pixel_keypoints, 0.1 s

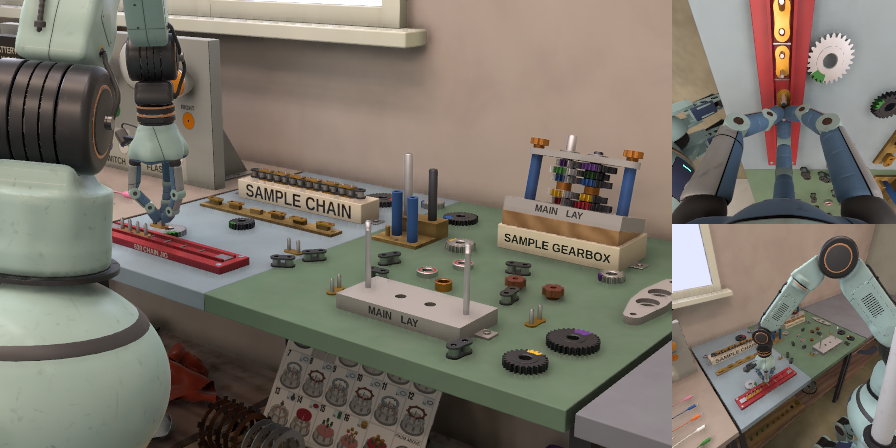R -282 -17 1579, 1 96 28, 94 -10 33, 1, tips 0 -8 146, 7 4 146, -8 5 146. Base. Camera 480, -1 -96 -28

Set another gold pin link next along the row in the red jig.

R320383501320492502330490501t500508496i489494493m511494493 B500500500
